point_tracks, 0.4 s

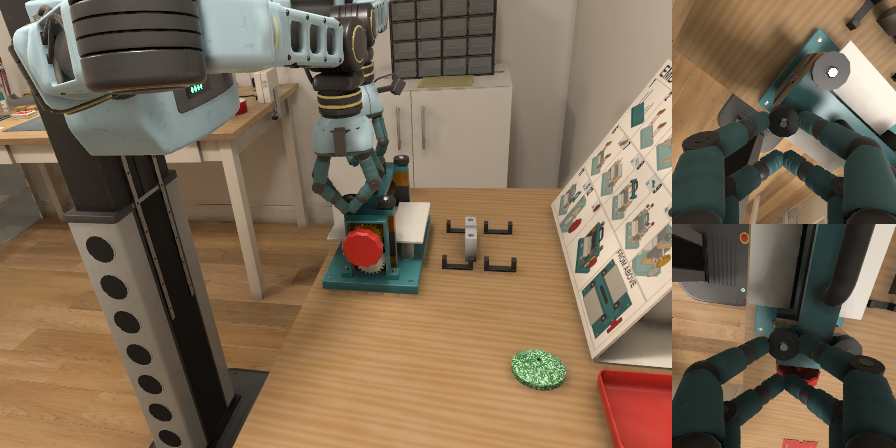R 20 -33 743, 10 88 46, 99 -4 -13, 20, tips 18 -18 130, 19 18 131, -19 6 126, -19 -6 126. L 48 -117 896, 10 88 46, 43 38 -82, 20, tips 19 18 130, 19 -19 131, -19 -6 126, -19 5 126. Base. Camera 1257, -10 -88 -46
0: (341.0, 121.1, 0.688)
1: (334.8, 201.1, 0.745)
2: (362.1, 199.8, 0.740)
3: (0.018, -0.018, 0.130)
4: (0.019, 0.018, 0.131)
5: (-0.019, 0.006, 0.126)
6: (-0.019, -0.006, 0.126)
10: (356.3, 89.4, 0.841)
11: (367.2, 160.2, 0.880)
12: (356.5, 154.0, 0.913)
13: (0.019, 0.018, 0.130)
14: (0.019, -0.019, 0.131)
15: (-0.019, -0.006, 0.126)
16: (-0.019, 0.005, 0.126)
base: (0.000, 0.000, 0.000)

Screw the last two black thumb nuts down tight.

0: (329.9, 119.5, 0.698)
1: (335.2, 194.7, 0.764)
2: (341.9, 200.9, 0.742)
3: (0.019, -0.013, 0.129)
4: (0.019, 0.007, 0.128)
5: (-0.019, 0.010, 0.128)
6: (-0.019, -0.009, 0.129)
10: (356.6, 86.5, 0.857)
11: (358.0, 155.5, 0.904)
12: (366.0, 150.7, 0.921)
13: (0.019, 0.011, 0.128)
14: (0.019, -0.006, 0.127)
15: (-0.019, -0.009, 0.128)
16: (-0.019, 0.007, 0.128)
